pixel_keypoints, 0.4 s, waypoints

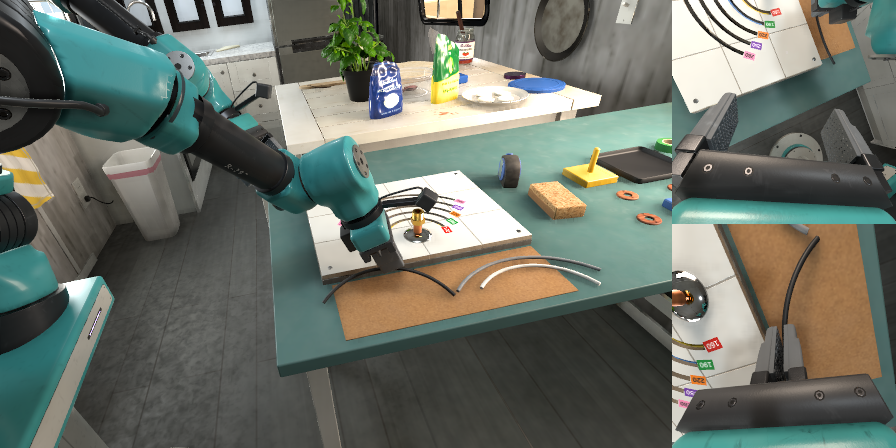R 92 62 624, 48 74 48, 0 54 -84, 5. L -135 -109 704, 67 74 9, -36 44 -82, 94. Camera 1327, -10 -83 -54

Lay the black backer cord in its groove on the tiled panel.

R518387416552475429554490419 L385342500
